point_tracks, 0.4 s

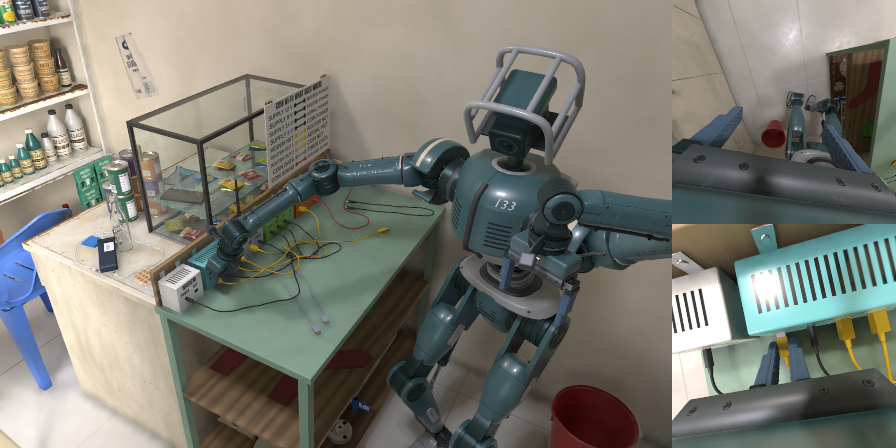R -352 161 1567, -38 65 66, 49 -46 74, 14. L 359 139 966, -2 85 53, -58 -44 68, 110. Base. Camera 1800, 2 -85 -53
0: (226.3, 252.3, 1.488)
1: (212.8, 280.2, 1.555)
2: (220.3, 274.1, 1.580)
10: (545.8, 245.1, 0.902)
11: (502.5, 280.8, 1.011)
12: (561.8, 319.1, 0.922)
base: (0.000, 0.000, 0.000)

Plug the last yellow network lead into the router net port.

0: (223.4, 250.5, 1.491)
1: (210.7, 276.5, 1.563)
2: (215.2, 272.9, 1.578)
10: (545.4, 244.9, 0.903)
11: (502.2, 280.6, 1.011)
12: (561.5, 318.9, 0.922)
